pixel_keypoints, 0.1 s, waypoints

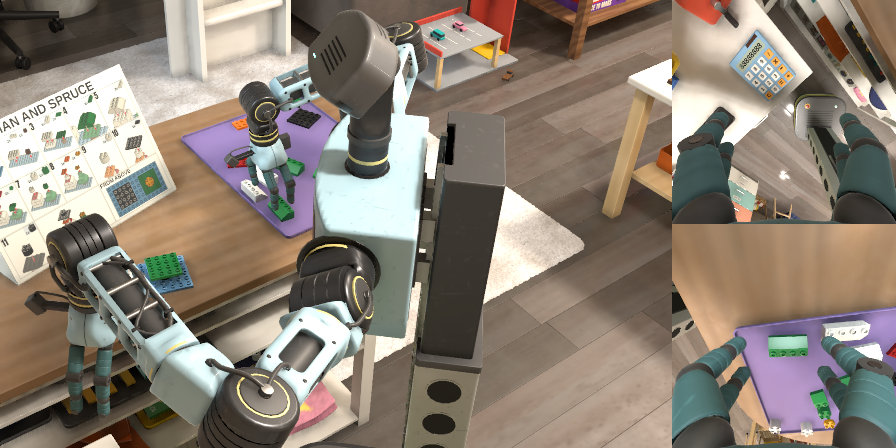R -135 -75 1912, 7 73 68, -50 -56 66, 77, tips 19 -47 131, 19 47 131, -19 47 131, -19 -47 131. L -316 199 1237, -3 77 63, 13 -62 77, 112, tips 19 66 131, 19 -66 131, -19 -66 131, -19 66 131. Base. Camera 1231, 3 -78 -63

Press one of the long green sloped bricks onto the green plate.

R445385520462468519441432519t500500500i500500500m500500500r500500500 L259621500286663500255769500 B500500500
